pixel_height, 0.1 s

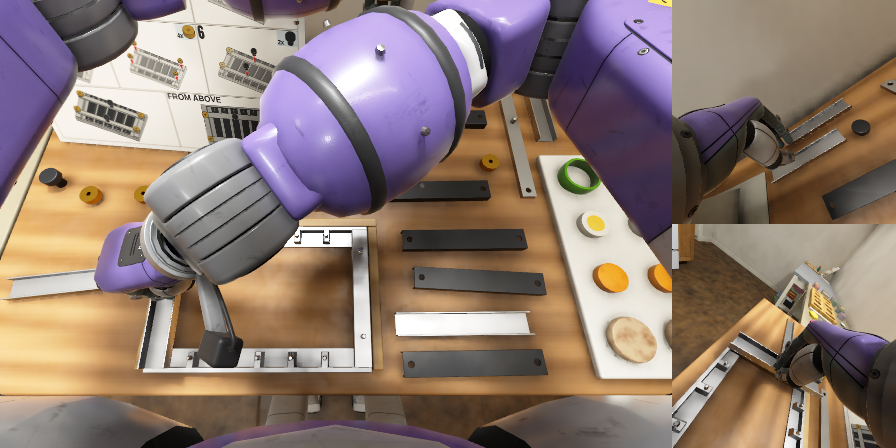R -189 360 63, -9 100 0, -100 -9 1, 0, tips 16 43 124, 25 53 125, 7 53 125, -10 43 56. L 79 341 440, 0 100 0, -1 0 -100, 12, tips 15 -33 125, 23 -60 126, 6 -60 125, -10 -40 66. Base. Head 0 69. Camera 436, 0 93 36, 100 0 0

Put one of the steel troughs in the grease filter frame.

R181288057500499500500t506537478i493479489m497482488r500500500 L385043089500500500501t500501500m500500500r500500499 B500500500
